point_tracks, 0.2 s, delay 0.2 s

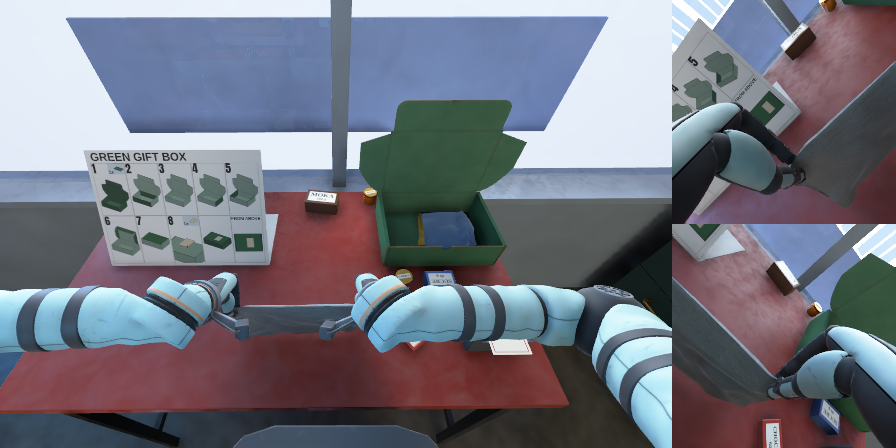R 51 158 563, 0 68 74, -1 -73 68, 0, tips 12 37 105, 13 49 106, 5 38 53. L -190 156 563, 1 67 74, 1 74 -67, 0, tips 12 -29 105, 14 -41 105, 5 -38 53. Base. Head 0 45. Camera 1469, 0 -68 -74
0: (367.5, 271.1, 0.475)
1: (362.7, 311.7, 0.556)
2: (361.9, 301.9, 0.570)
3: (0.012, 0.037, 0.105)
4: (0.013, 0.049, 0.106)
5: (0.005, 0.038, 0.053)
10: (214.8, 270.3, 0.474)
11: (233.3, 310.7, 0.556)
12: (235.6, 300.9, 0.570)
13: (0.012, -0.029, 0.105)
14: (0.014, -0.041, 0.105)
15: (0.005, -0.038, 0.053)
base: (0.000, 0.000, 0.000)
head: (-0.001, 0.786)

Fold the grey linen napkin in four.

0: (366.3, 279.4, 0.493)
1: (361.8, 317.5, 0.575)
2: (361.1, 307.9, 0.588)
3: (0.013, 0.049, 0.101)
4: (0.015, 0.036, 0.101)
10: (219.9, 277.8, 0.494)
11: (237.0, 315.8, 0.576)
12: (239.2, 306.0, 0.589)
13: (0.014, -0.042, 0.101)
14: (0.017, -0.030, 0.100)
head: (-0.001, 0.785)
